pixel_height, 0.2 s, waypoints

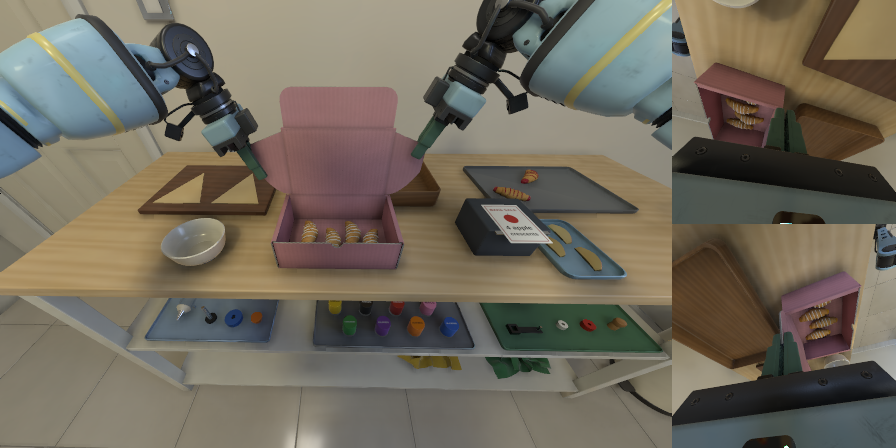R 161 182 424, -37 93 7, -16 1 -99, 3. L -159 231 429, 36 93 4, -10 0 99, 3. Base. Head 1 41. Camera 367, 0 66 75, 100 0 0

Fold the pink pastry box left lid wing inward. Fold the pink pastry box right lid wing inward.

R417152185502526501502 L260174136501474500502 B500501500 E499500
